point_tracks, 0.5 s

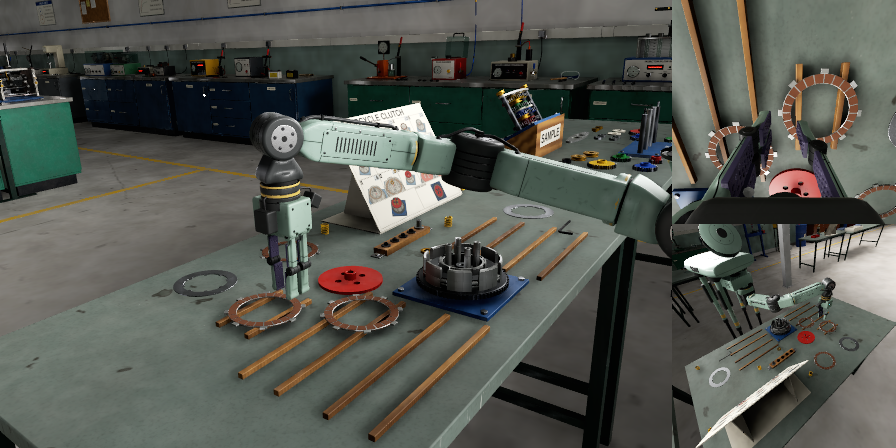R -81 97 957, 4 95 32, -76 -17 62, 33. Base. Camera 468, -4 -95 -31
0: (281.2, 212.5, 0.919)
1: (297.7, 284.6, 0.941)
2: (275.5, 277.2, 0.974)
base: (0.000, 0.000, 0.000)

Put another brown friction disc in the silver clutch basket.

0: (281.9, 229.6, 0.929)
1: (298.1, 300.5, 0.950)
2: (276.1, 292.6, 0.983)
